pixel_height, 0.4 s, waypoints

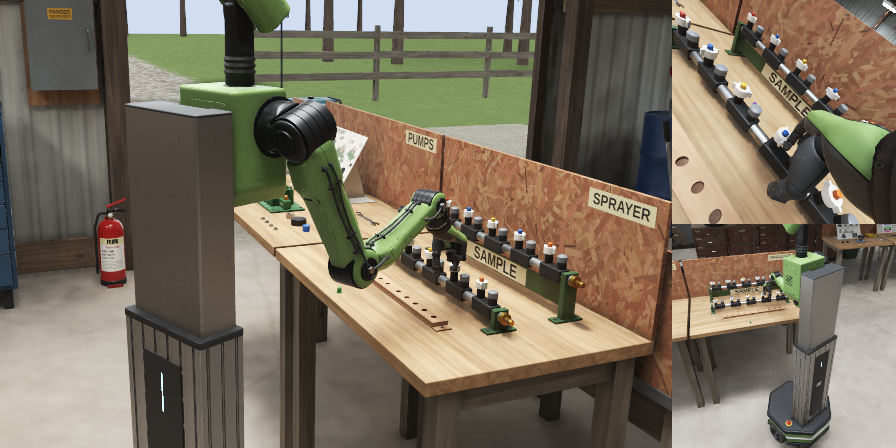R 298 639 1900, 0 100 1, 72 -1 69, 35, tips 15 12 124, 15 81 125, 7 43 74, -10 40 66. Base. Camera 743, 0 27 96, 100 -2 0

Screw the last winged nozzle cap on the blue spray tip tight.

R438265105500490500499t500500500i501498500m500501500r500500500
